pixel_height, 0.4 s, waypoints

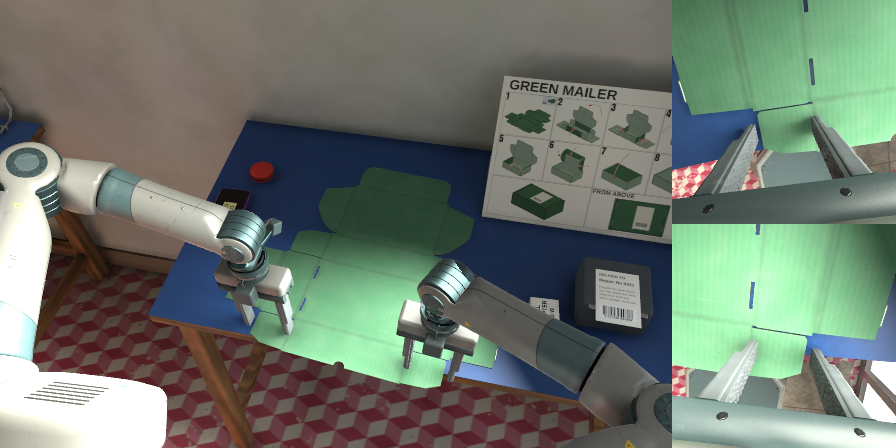R 106 1065 550, -5 100 2, 95 5 -32, 69. L -195 1062 653, 4 100 -2, 95 -4 -32, 71. Base. Camera 1080, -5 76 64, 100 6 0

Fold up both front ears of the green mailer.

R428367010500500500501 L268323011500500498500 B500500500
